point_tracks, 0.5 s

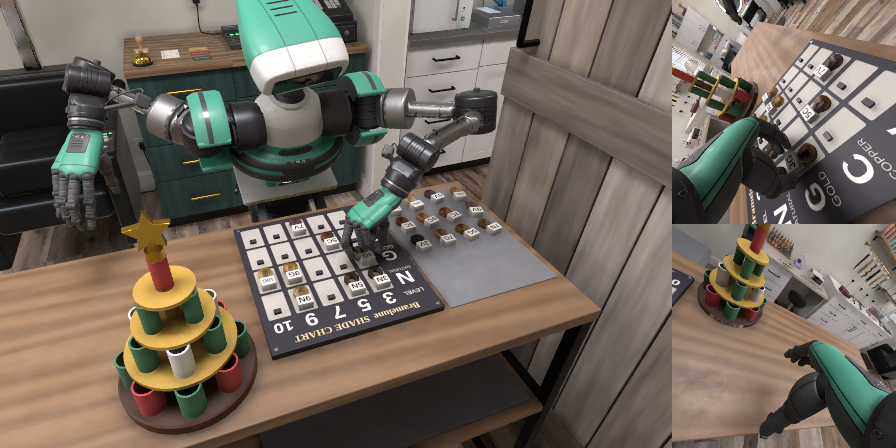R -435 -36 855, 0 81 59, -4 59 -81, 96, tips 15 -12 123, 21 106 124, 4 106 125, -13 107 122, -28 104 102. L 62 53 932, 7 89 45, 95 -19 23, 34, tips 14 -21 124, 24 -70 125, 7 -70 126, -10 -42 56, -22 -41 51. Base. Camera 1503, 0 -80 -60
0: (80.5, 145.5, 0.784)
1: (114.7, 187.6, 0.902)
2: (86.6, 222.2, 0.808)
3: (0.015, -0.012, 0.123)
4: (0.021, 0.106, 0.124)
5: (0.004, 0.106, 0.125)
6: (-0.013, 0.107, 0.122)
7: (-0.028, 0.104, 0.102)
10: (363.3, 194.9, 0.877)
11: (378.0, 246.3, 0.938)
12: (353.1, 251.8, 0.925)
13: (0.014, -0.021, 0.124)
14: (0.024, -0.070, 0.125)
15: (0.007, -0.070, 0.126)
16: (-0.010, -0.042, 0.056)
17: (-0.022, -0.041, 0.051)
base: (0.000, 0.000, 0.000)

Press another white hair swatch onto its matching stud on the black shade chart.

0: (80.3, 145.5, 0.784)
1: (114.6, 187.6, 0.902)
2: (86.4, 222.1, 0.808)
10: (371.7, 193.5, 0.870)
11: (392.5, 242.2, 0.933)
12: (366.3, 250.3, 0.924)
13: (0.015, -0.021, 0.124)
14: (0.024, -0.073, 0.125)
15: (0.007, -0.073, 0.125)
16: (-0.010, -0.040, 0.063)
17: (-0.021, -0.040, 0.058)
base: (0.000, 0.000, 0.001)
